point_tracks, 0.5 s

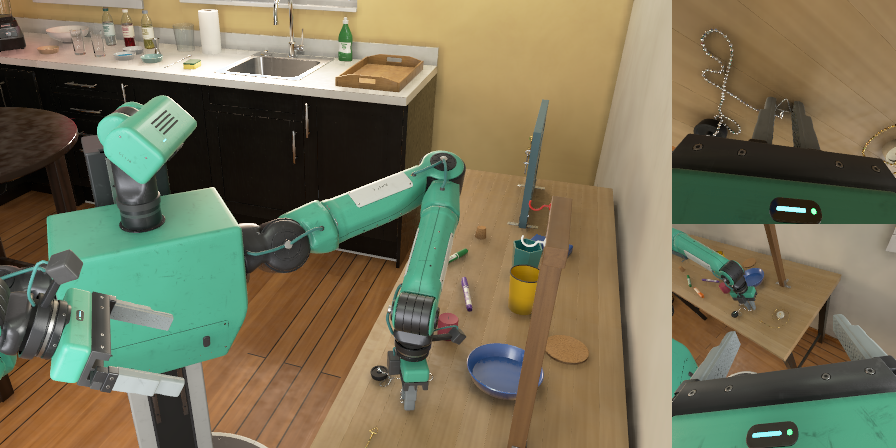R -201 150 710, 82 29 49, 33 46 -83, 110. L 145 349 1201, 0 88 47, 6 47 -88, 19. Camera 884, 0 -88 -47
0: (58.6, 329.6, 0.652)
1: (160.2, 317.6, 0.764)
2: (170.6, 387.8, 0.657)
10: (411.1, 350.7, 1.144)
11: (409.1, 405.0, 1.183)
12: (405.7, 390.7, 1.218)

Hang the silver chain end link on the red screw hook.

0: (58.9, 329.7, 0.652)
1: (160.5, 317.7, 0.764)
2: (170.9, 387.9, 0.657)
10: (411.1, 345.0, 1.138)
11: (408.7, 398.9, 1.179)
12: (405.9, 386.5, 1.209)
